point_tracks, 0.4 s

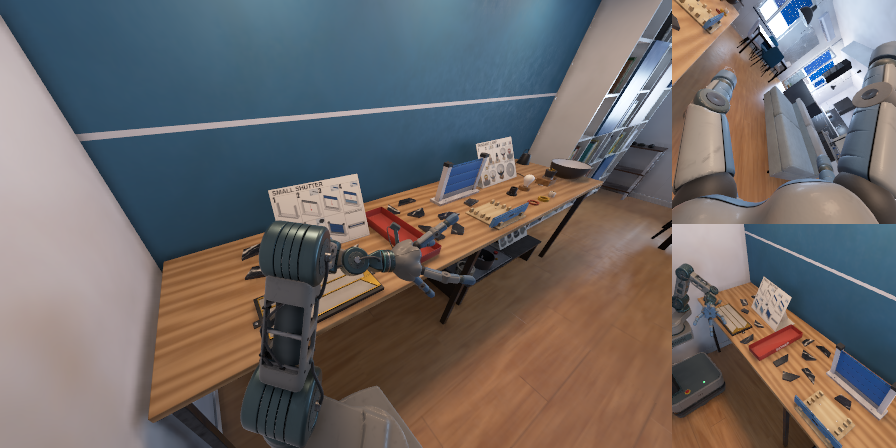R 304 97 618, 99 -1 14, 13 43 -89, 160, tips 0 -90 159, 124 0 138, 0 89 159, -124 0 138. Base. Head -34 34. Camera 1430, 0 -82 -57
0: (404.0, 259.4, 0.600)
1: (428.6, 241.7, 0.698)
2: (466.5, 279.4, 0.538)
3: (0.000, -0.090, 0.159)
4: (0.124, 0.000, 0.138)
5: (0.000, 0.089, 0.159)
6: (-0.124, 0.000, 0.138)
base: (0.000, 0.000, 0.000)
head: (-0.601, 0.601)

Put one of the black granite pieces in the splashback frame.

0: (387.8, 249.9, 0.590)
1: (406.0, 243.9, 0.710)
2: (447.2, 267.4, 0.552)
3: (0.000, -0.085, 0.157)
5: (0.000, 0.085, 0.158)
